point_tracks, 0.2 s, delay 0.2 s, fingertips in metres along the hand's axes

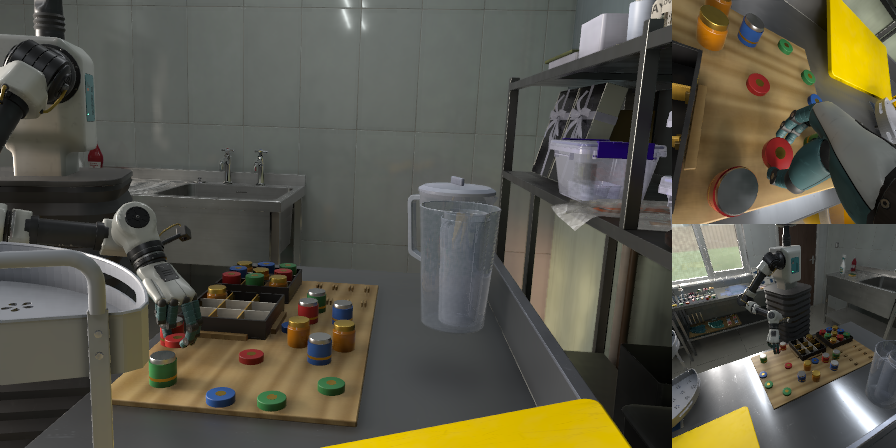R -291 206 1057, -3 98 18, 80 13 -58, 39, tips 15 18 124, 24 72 125, 7 72 125, -10 42 56, -22 42 51. Base. Camera 1253, 3 -98 -18
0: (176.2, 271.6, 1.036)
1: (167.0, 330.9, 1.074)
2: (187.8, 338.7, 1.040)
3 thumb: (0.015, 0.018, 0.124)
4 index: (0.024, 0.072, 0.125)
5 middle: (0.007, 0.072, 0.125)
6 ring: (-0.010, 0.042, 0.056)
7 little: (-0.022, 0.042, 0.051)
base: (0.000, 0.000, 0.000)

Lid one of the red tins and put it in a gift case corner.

0: (171.5, 244.9, 1.072)
1: (164.2, 304.4, 1.104)
2: (181.4, 308.7, 1.082)
3 thumb: (0.015, 0.032, 0.122)
4 index: (0.023, 0.066, 0.124)
5 middle: (0.006, 0.065, 0.123)
7 little: (-0.021, 0.041, 0.052)
